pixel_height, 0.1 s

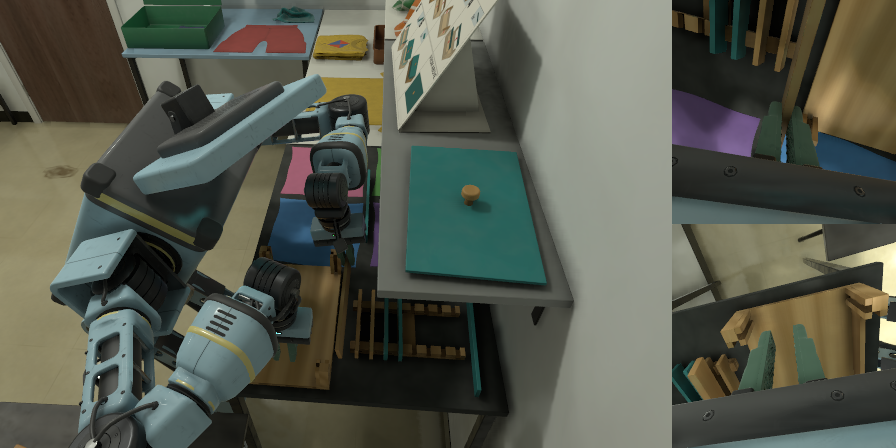R -117 779 453, -1 100 -1, -100 -1 9, 20. L 7 786 694, 19 98 -1, -98 19 9, 7. Base. Camera 910, -2 70 72, 100 3 0

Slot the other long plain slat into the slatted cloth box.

L338259119501500513493 B500500500
